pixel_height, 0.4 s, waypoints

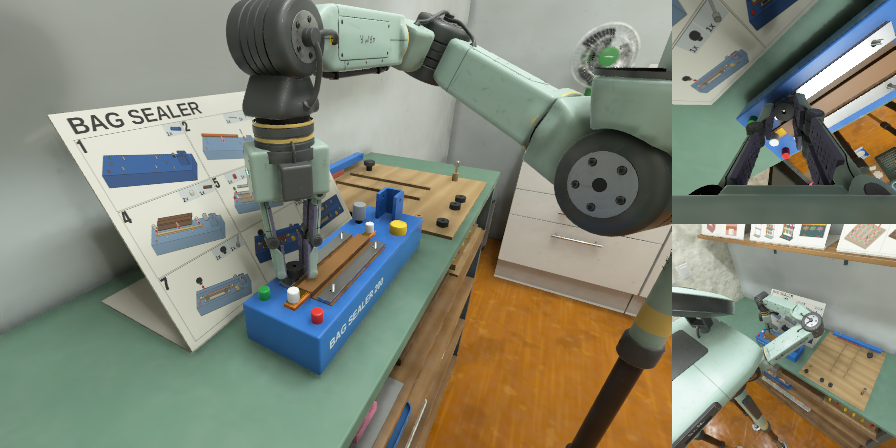R -53 233 364, 1 100 0, 93 -1 36, 22. Base. Camera 323, 0 45 89, 100 0 0

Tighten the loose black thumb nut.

R292259090500525500493 B500500500
